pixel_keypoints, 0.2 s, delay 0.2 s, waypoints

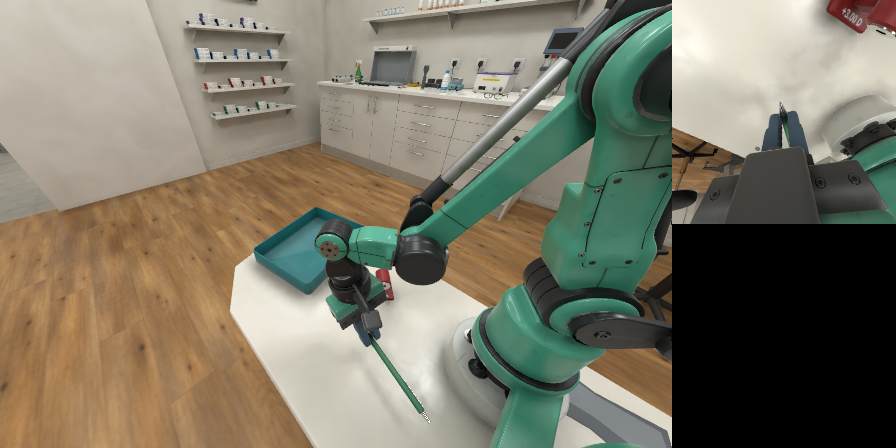R 52 172 356, 30 85 42, 85 -44 29, 8. Camera 402, 0 -80 -59

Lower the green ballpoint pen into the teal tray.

R497467793502554746511552727
